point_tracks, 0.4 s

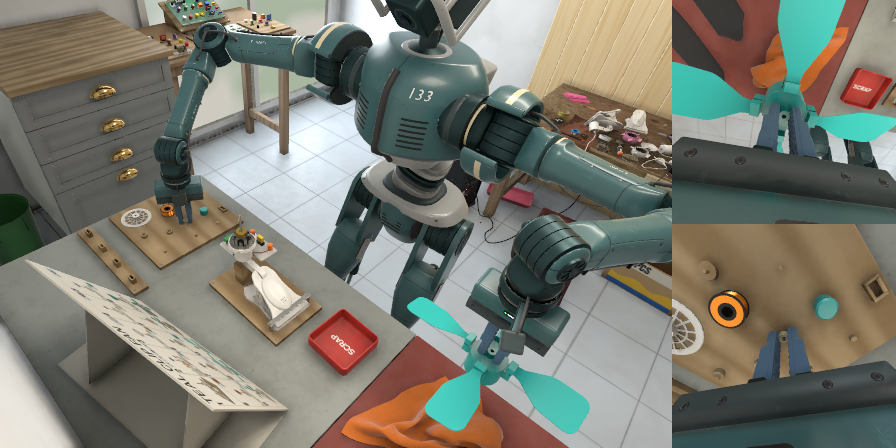R -399 -15 1161, -7 75 66, 96 -13 24, 11. L 225 181 631, -7 74 67, -74 -49 46, 13. Base. Camera 1615, 7 -74 -67
0: (176.6, 180.7, 1.082)
1: (178.2, 218.2, 1.157)
2: (190.5, 216.7, 1.165)
10: (521.7, 297.2, 0.550)
11: (481.4, 342.1, 0.638)
12: (502.1, 356.4, 0.623)
base: (0.000, 0.000, 0.000)

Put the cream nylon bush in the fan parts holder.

0: (176.7, 181.1, 1.082)
1: (173.7, 219.1, 1.155)
2: (195.1, 216.5, 1.169)
10: (521.7, 297.0, 0.550)
11: (485.4, 344.7, 0.635)
12: (498.0, 353.4, 0.626)
